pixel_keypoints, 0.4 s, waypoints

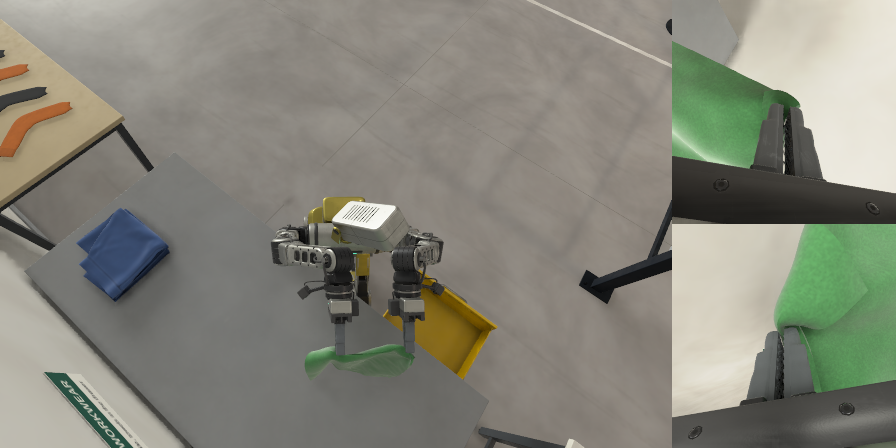R 10 293 830, 2 100 -4, -8 4 100, 3. L 175 293 845, 2 100 -3, 8 -3 -100, 4. Base. Camera 2217, 6 -42 -91

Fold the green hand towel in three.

R502608500503686504503683496 L570606499573682504570680495 B500500440
